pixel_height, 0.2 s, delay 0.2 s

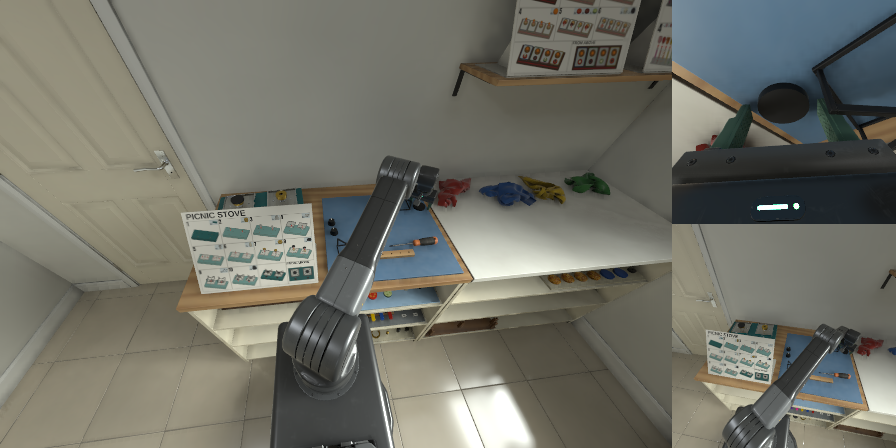R 414 732 840, 17 94 30, -87 0 49, 76. Base. Head -6 46. Camera 759, 0 72 69, 100 0 0

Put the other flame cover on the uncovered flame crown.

R419204026500500500450 B500500500
